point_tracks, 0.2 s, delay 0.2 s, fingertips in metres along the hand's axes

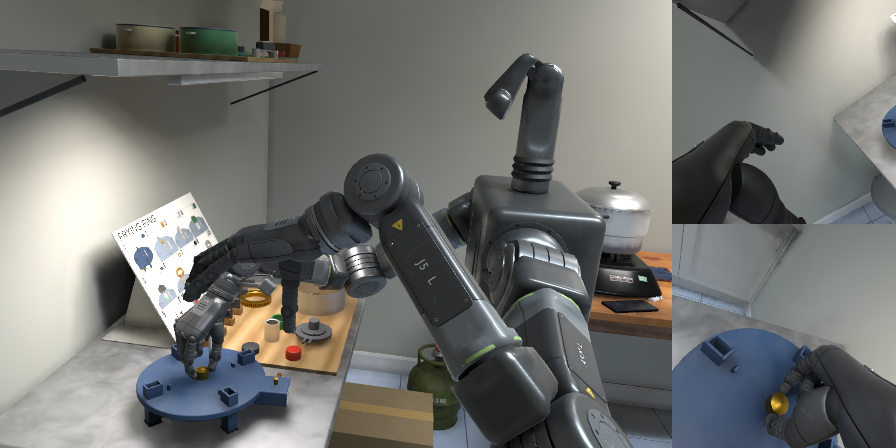R -256 275 1067, -6 96 28, -63 18 -75, 16, tips 17 26 125, 15 67 125, 6 45 70, -10 41 62, -22 40 56. L -110 98 675, -35 89 31, 92 38 -5, 96, tips 15 12 123, 21 -106 124, 4 -106 125, -13 -107 122, -28 -104 102. Base. Camera 1510, 5 -96 -28
0: (200.3, 309.7, 1.034)
1: (208.4, 363.9, 1.080)
2: (193.2, 370.9, 1.054)
3 thumb: (0.017, 0.026, 0.125)
4 index: (0.015, 0.067, 0.125)
5 middle: (0.006, 0.045, 0.070)
6 ring: (-0.010, 0.041, 0.062)
7 little: (-0.022, 0.040, 0.056)
10: (275.0, 215.3, 0.638)
11: (288.1, 322.5, 0.672)
12: (199.9, 285.5, 0.678)
13 thumb: (0.015, 0.012, 0.123)
14 index: (0.021, -0.106, 0.124)
15 middle: (0.004, -0.106, 0.125)
16 ring: (-0.013, -0.107, 0.122)
17 little: (-0.028, -0.104, 0.102)
base: (0.000, 0.000, 0.000)

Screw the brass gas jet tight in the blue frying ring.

0: (200.3, 309.6, 1.034)
1: (205.7, 365.1, 1.076)
2: (195.9, 369.6, 1.058)
3 thumb: (0.001, 0.035, 0.124)
4 index: (0.030, 0.059, 0.125)
10: (274.9, 215.4, 0.639)
11: (287.8, 322.6, 0.673)
12: (199.7, 285.5, 0.678)
